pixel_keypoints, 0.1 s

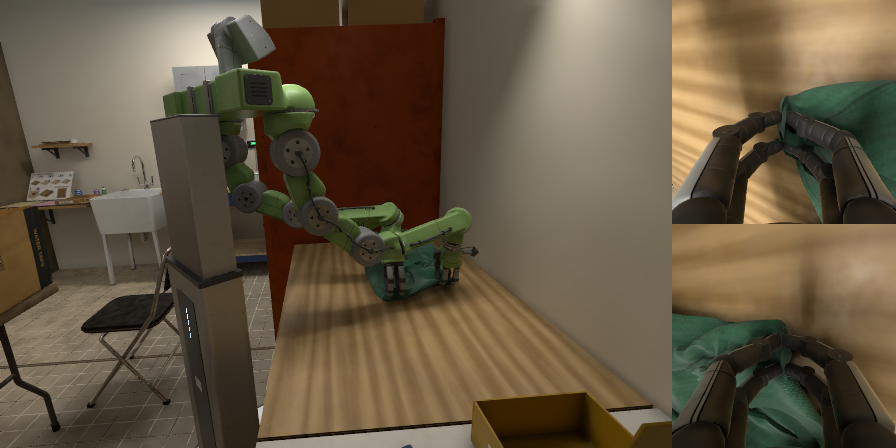R 375 192 1210, 2 80 60, 5 60 -80, 0, tips 19 -9 145, 18 7 144, -18 7 145, -18 -9 145. L 192 223 1130, 6 99 -14, -2 14 99, 2, tips 18 8 145, 18 -10 145, -18 -7 144, -18 8 145. Base. Camera 533, -5 -97 -25

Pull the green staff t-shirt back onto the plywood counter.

R612542500606576503608585496t500494501i500508502m500507502r500494501 L555546500556601505558601496t500507502i500495501m500492502r500507502 B500500500
